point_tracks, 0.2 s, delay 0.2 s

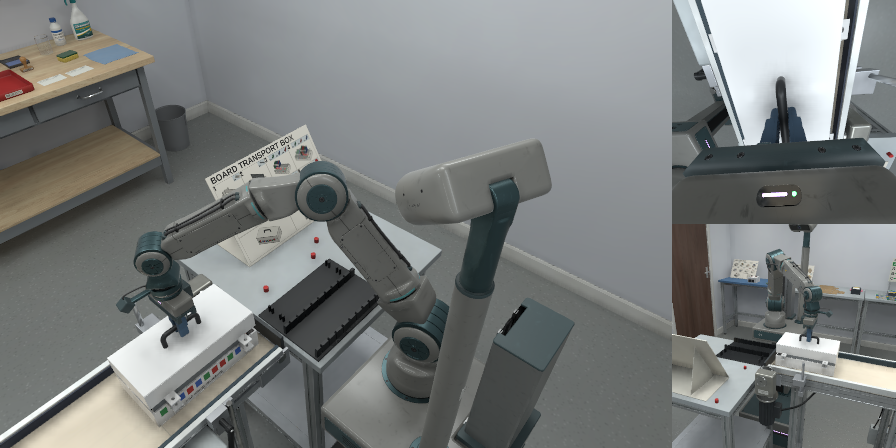R -348 233 1115, 4 78 62, -75 -39 53, 12. Base. Camera 1090, -1 -76 -65
0: (166.5, 289.7, 1.040)
1: (183.9, 330.7, 1.106)
2: (175.7, 323.6, 1.123)
base: (0.000, 0.000, 0.000)

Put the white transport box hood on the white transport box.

0: (168.8, 291.6, 1.038)
1: (183.1, 330.5, 1.110)
2: (177.8, 325.8, 1.120)
